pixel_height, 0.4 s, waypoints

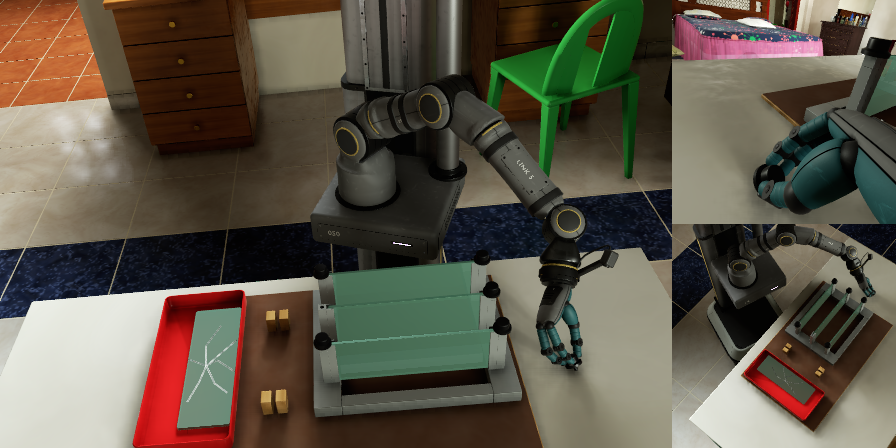R 300 913 782, 32 78 -53, -80 -8 -59, 14, tips 13 24 104, 20 50 106, 5 52 106. Base. Camera 937, -6 61 79, 100 9 0

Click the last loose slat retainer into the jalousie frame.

R569342050500500500486t500510497i499495498m500494497 B500500500
